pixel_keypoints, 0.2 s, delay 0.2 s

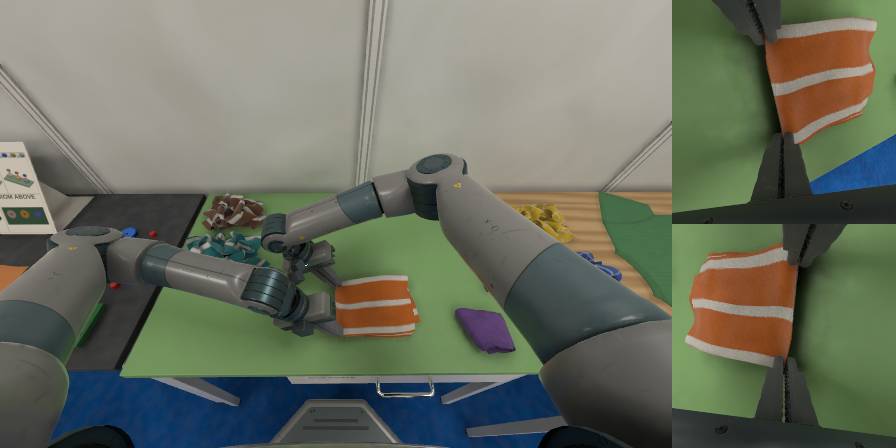R 1 169 716, 49 57 65, -87 33 37, 4. L 2 268 624, 50 57 65, 87 -33 -37, 3. Base. Head 0 48. Camera 1467, 0 -67 -75

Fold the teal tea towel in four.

R480555495511580488496587502 L478632497513653489496659505 B500500500
